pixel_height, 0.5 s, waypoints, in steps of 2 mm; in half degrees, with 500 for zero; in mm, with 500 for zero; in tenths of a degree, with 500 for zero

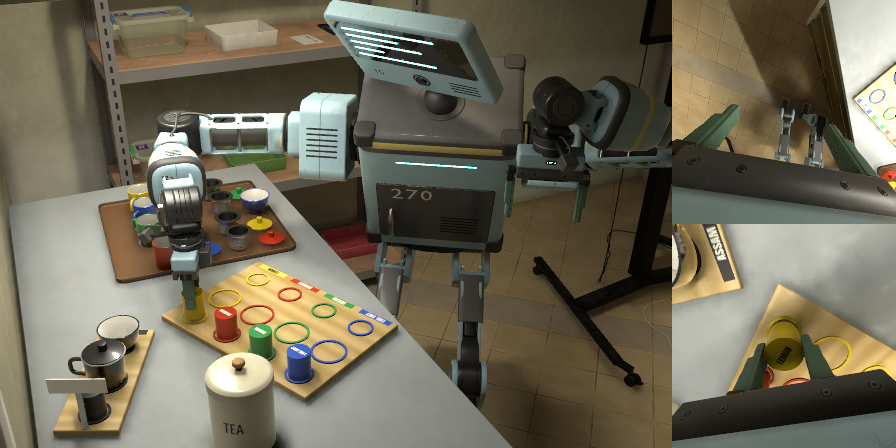R -296 827 1257, 0 100 0, -3 0 100, 43. L 371 597 1181, 0 100 0, -98 0 17, 110. Base. Camera 1654, 0 46 89, 100 0 0

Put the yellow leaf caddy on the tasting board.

R192298410501498500490 L542211529 B500500500
